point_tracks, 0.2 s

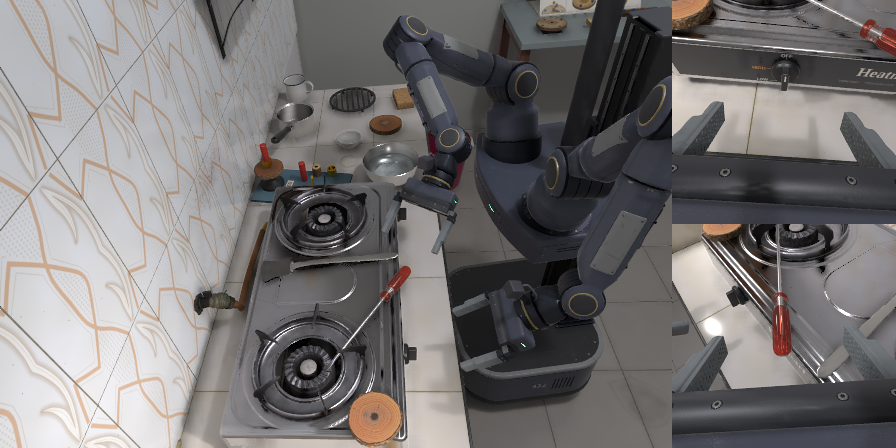R 161 30 1021, -42 90 -5, -81 -35 48, 110. L 245 216 910, -75 45 49, 6 -69 72, 110. Base. Camera 932, -11 -72 -69
0: (432.8, 186.5, 1.027)
1: (437.3, 248.2, 0.990)
2: (383.9, 226.1, 1.052)
10: (522.1, 313.8, 0.851)
11: (458.6, 308.0, 0.957)
12: (468.0, 366.8, 0.863)
base: (0.000, 0.000, 0.000)

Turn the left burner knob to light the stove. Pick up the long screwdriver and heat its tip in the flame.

0: (434.9, 189.5, 1.028)
1: (439.4, 251.1, 0.990)
2: (386.1, 229.1, 1.053)
10: (522.1, 313.9, 0.852)
11: (458.6, 308.1, 0.957)
12: (468.0, 366.9, 0.863)
